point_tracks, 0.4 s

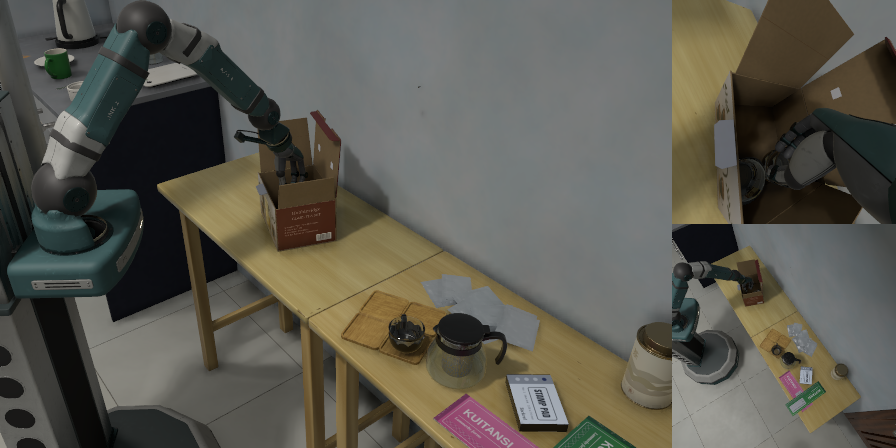R -117 -90 1631, 1 95 30, 53 -26 81, 23, tips 15 28 124, 21 66 125, 4 66 125. Base. Camera 923, -1 -85 -53
0: (287.9, 141.7, 1.595)
1: (284.4, 189.8, 1.613)
2: (294.2, 186.3, 1.648)
3: (0.015, 0.028, 0.124)
4: (0.021, 0.066, 0.125)
5: (0.004, 0.066, 0.125)
base: (0.000, 0.000, 0.000)

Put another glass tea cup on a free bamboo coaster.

0: (281.8, 163.0, 1.630)
1: (285.5, 210.1, 1.642)
2: (292.6, 205.7, 1.680)
3: (0.015, 0.027, 0.124)
